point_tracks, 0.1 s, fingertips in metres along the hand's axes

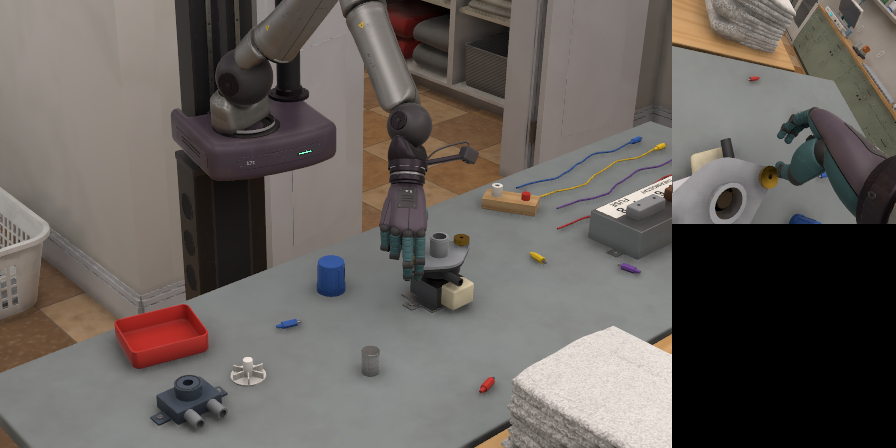R 129 70 1875, 0 89 45, -9 45 -89, 34, tips 7 23 123, 24 72 125, 7 72 125, -9 40 65, -21 39 59. Base. Camera 1014, 0 -89 -45
0: (414.3, 200.5, 1.821)
1: (412.4, 257.5, 1.899)
2: (411.6, 272.9, 1.851)
3 thumb: (0.007, 0.023, 0.123)
4 index: (0.024, 0.072, 0.125)
5 middle: (0.007, 0.072, 0.125)
6 ring: (-0.009, 0.040, 0.065)
7 little: (-0.021, 0.039, 0.059)
base: (0.000, 0.000, 0.000)

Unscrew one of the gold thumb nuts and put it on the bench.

0: (421.7, 198.2, 1.830)
1: (419.7, 255.1, 1.908)
2: (419.0, 270.3, 1.860)
3 thumb: (0.018, 0.024, 0.124)
